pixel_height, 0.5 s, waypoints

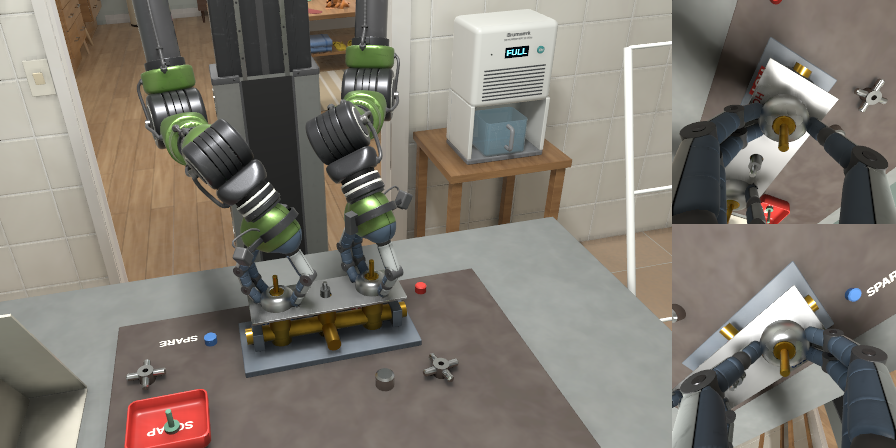R -113 577 763, -1 100 0, -93 -1 36, 42, tips 0 -30 145, 12 29 147, -12 28 146. L 31 579 794, 0 100 1, 60 1 -80, 41, tips 0 30 145, 12 -29 146, -12 -27 146. Base. Camera 693, -2 51 86, 100 4 0

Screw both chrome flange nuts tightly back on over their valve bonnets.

R276292116498560499486t500501500i500499499m500499500 L370278115498560500486t500499500i500501500m500501500 B500500500
